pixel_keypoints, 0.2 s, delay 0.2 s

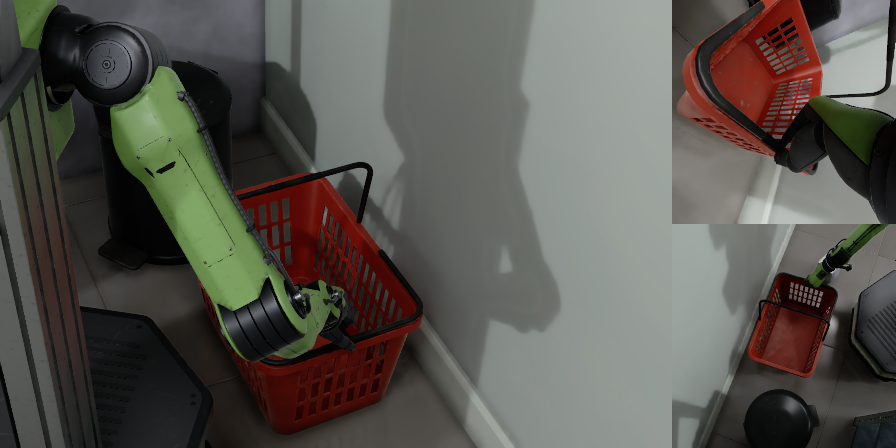R 18 191 1843, 48 62 62, -25 -58 77, 1, tips 15 36 124, 16 59 125, 7 44 71, -10 40 63. Camera 1603, 4 -75 -66

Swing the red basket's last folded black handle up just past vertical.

R474607498511674500509665498t504528487i506470485m500500496r500501496
